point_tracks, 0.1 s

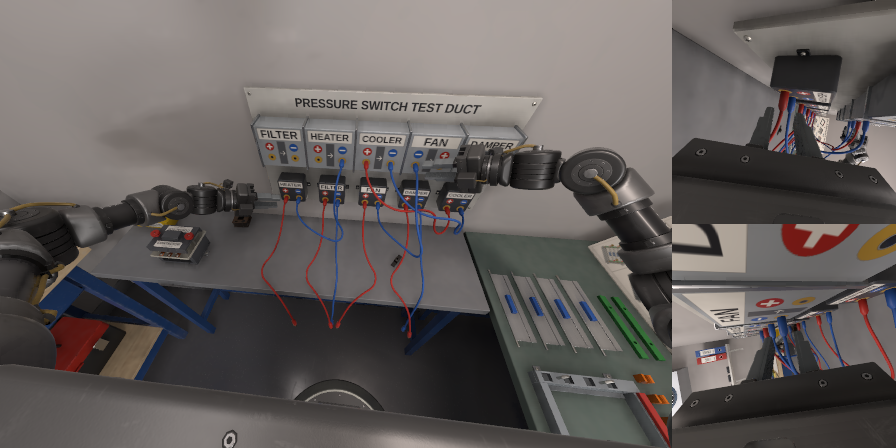R 243 -140 586, -76 -14 63, 44 60 67, 28. L -204 -75 745, 84 -3 54, 44 -54 -72, 28. Base. Head 6 49. Camera 1532, 0 -66 -75
0: (481.9, 169.1, 0.511)
1: (426.4, 162.3, 0.570)
2: (429.4, 176.3, 0.602)
10: (234.7, 199.5, 0.681)
11: (275.6, 195.8, 0.728)
12: (272.1, 204.7, 0.762)
base: (0.000, 0.000, 0.000)
head: (0.099, 0.850)

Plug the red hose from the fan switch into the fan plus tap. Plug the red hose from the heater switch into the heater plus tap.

0: (496.3, 177.3, 0.469)
1: (434.2, 171.4, 0.529)
2: (439.0, 181.1, 0.565)
10: (221.9, 205.4, 0.635)
11: (266.6, 202.7, 0.682)
12: (262.4, 208.1, 0.721)
